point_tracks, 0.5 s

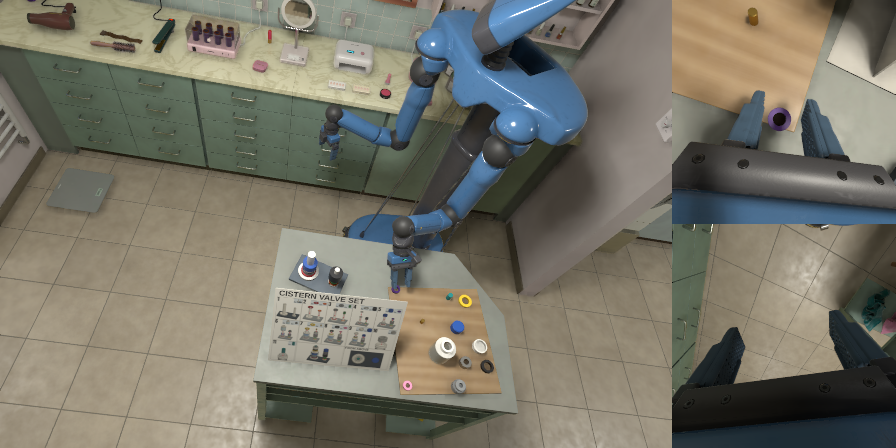R -40 -349 1974, -15 54 83, 49 76 -41, 94. L 238 219 1546, 1 94 34, -97 10 -23, 42. Base. Camera 2287, 15 -54 -83
0: (329.8, 130.2, 1.874)
1: (320.6, 140.5, 1.997)
2: (332.3, 157.2, 1.950)
10: (401.1, 252.8, 1.504)
11: (391.9, 283.8, 1.538)
12: (407.7, 281.5, 1.553)
base: (0.000, 0.000, 0.000)

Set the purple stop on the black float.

0: (329.9, 130.2, 1.874)
1: (320.6, 140.5, 1.997)
2: (332.4, 157.3, 1.950)
10: (397.6, 257.0, 1.534)
11: (389.1, 287.5, 1.567)
12: (404.6, 285.0, 1.582)
